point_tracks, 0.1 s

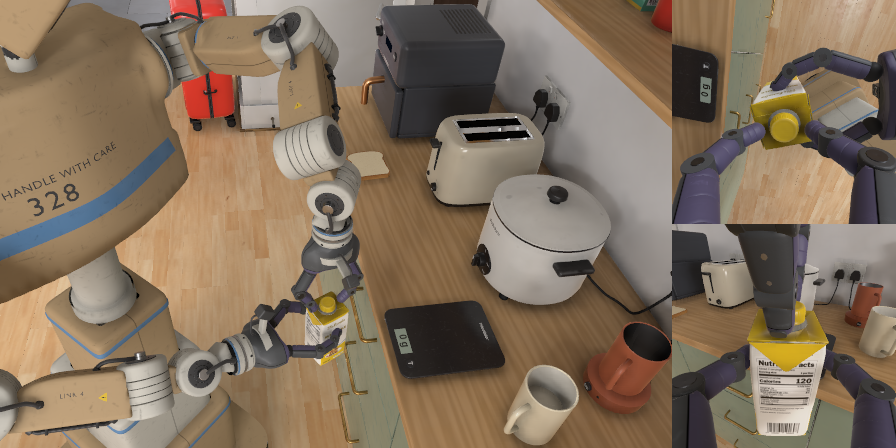R -22 165 957, 80 -23 55, 57 59 -58, 47, tips 0 -31 145, 0 33 146. L -13 125 924, -5 73 68, -91 25 -34, 35, tips 0 27 146, 0 -25 146. Camera 971, 5 -72 -69
0: (260.9, 343.5, 0.890)
1: (311.5, 306.0, 0.976)
2: (333.2, 333.0, 0.937)
3: (0.000, -0.031, 0.145)
4: (0.000, 0.033, 0.146)
10: (330.0, 247.7, 0.843)
11: (311.7, 303.8, 0.915)
12: (342.0, 293.9, 0.933)
13: (0.000, 0.027, 0.146)
14: (0.000, -0.025, 0.146)

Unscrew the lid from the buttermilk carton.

0: (260.8, 343.5, 0.890)
1: (313.8, 308.8, 0.971)
2: (330.6, 329.7, 0.941)
3: (0.000, 0.001, 0.133)
4: (0.000, -0.015, 0.124)
10: (329.8, 250.7, 0.843)
11: (310.4, 306.3, 0.916)
12: (342.5, 295.7, 0.935)
13: (0.000, 0.028, 0.146)
14: (0.000, -0.027, 0.147)
